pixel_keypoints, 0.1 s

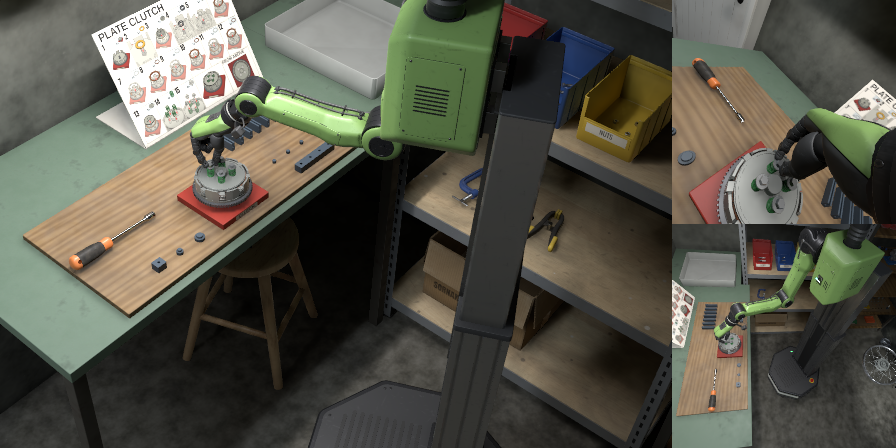R -282 -139 2080, -4 73 68, -95 -25 21, 0, tips 7 39 125, 22 54 125, 6 45 76, -10 41 68. Base. Camera 2317, 4 -73 -69

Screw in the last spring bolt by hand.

R371341501380408500369404501t500498500i502501500m500500500r500500499 B500500500
